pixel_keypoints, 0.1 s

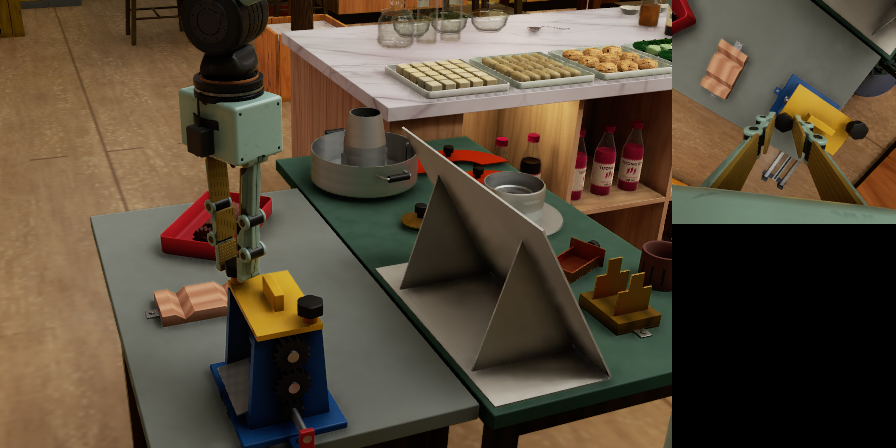R -140 47 1176, -1 90 43, 71 31 -63, 34. Base. Camera 756, 1 -90 -43

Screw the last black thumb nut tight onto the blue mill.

R397432500396540500405559500
